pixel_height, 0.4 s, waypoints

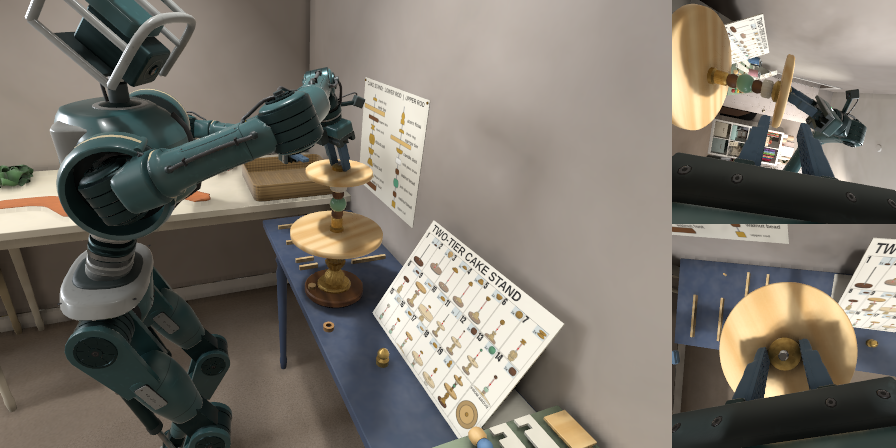R 23 343 1020, 25 94 23, 64 1 -77, 37. L -75 366 1174, 56 -1 -83, 0 -100 1, 34. Base. Camera 735, 2 45 89, 100 -4 0

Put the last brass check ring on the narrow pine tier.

R339163390500500500513 L303151370 B500500500
